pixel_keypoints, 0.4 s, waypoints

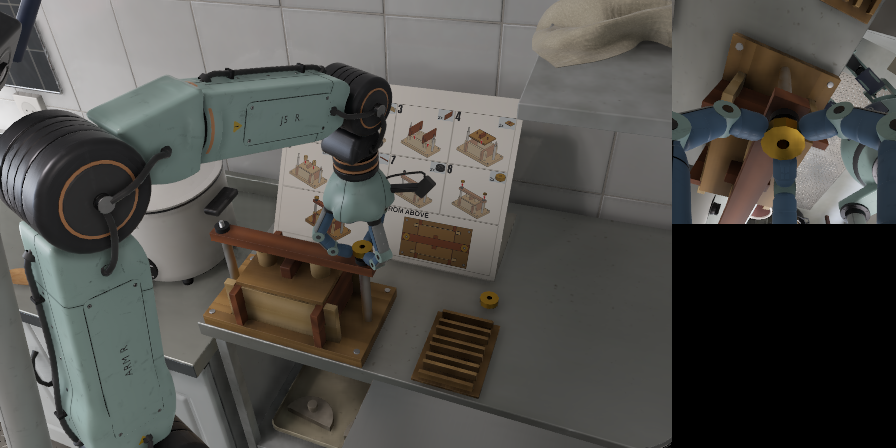R 38 43 927, 8 77 64, -51 58 -64, 25, tips 0 -21 132, 17 10 132, -17 11 132. Base. Camera 774, -9 -78 -63

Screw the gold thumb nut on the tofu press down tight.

R521444500534527503517560497t500496500i503502500m496502500 B500500500
